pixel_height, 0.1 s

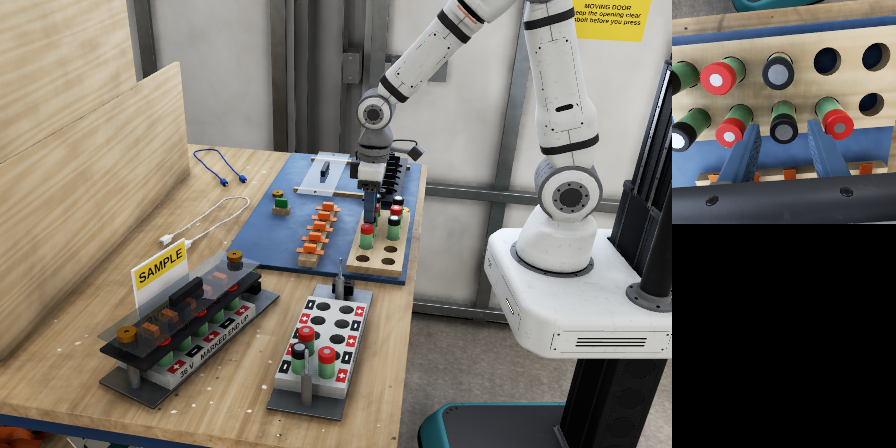R 87 580 1157, 0 100 0, -17 0 -98, 42. Camera 667, 1 47 88, 100 -2 0

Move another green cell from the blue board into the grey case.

R369216073500500500500
